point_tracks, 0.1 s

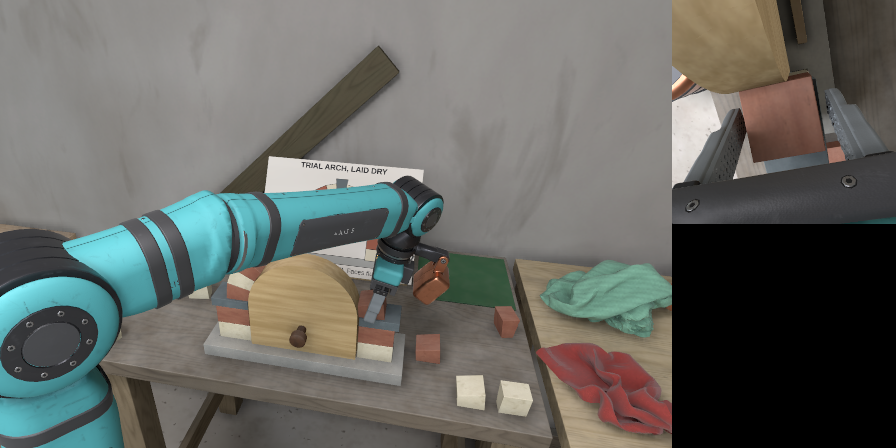R 72 155 874, -26 83 50, 18 -47 87, 66. Base. Camera 696, 2 -88 -48
0: (391.6, 253.6, 0.815)
1: (369.4, 316.9, 0.837)
2: (374.0, 289.6, 0.912)
base: (0.000, 0.000, 0.000)

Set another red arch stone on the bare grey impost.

0: (391.7, 252.6, 0.814)
1: (369.6, 316.0, 0.836)
2: (374.2, 288.8, 0.911)
